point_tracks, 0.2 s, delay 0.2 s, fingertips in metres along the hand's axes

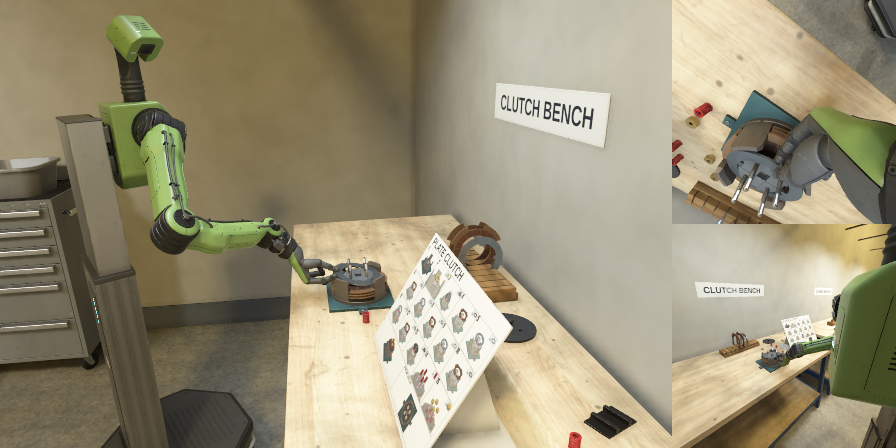R -3 136 1381, 100 3 8, -6 95 32, 0, tips 15 41 124, 22 53 125, 8 52 125, -11 43 56. Base. Camera 646, -5 -95 -32
0: (291.7, 269.6, 1.372)
1: (334.1, 267.4, 1.378)
2: (333.7, 273.8, 1.385)
3 thumb: (0.015, 0.041, 0.124)
4 index: (0.022, 0.053, 0.125)
5 middle: (0.008, 0.052, 0.125)
6 ring: (-0.011, 0.043, 0.056)
base: (0.000, 0.000, 0.000)

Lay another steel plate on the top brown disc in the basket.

0: (293.0, 270.4, 1.371)
1: (335.4, 268.1, 1.376)
2: (335.1, 274.5, 1.383)
3 thumb: (0.016, 0.041, 0.124)
5 middle: (0.007, 0.052, 0.125)
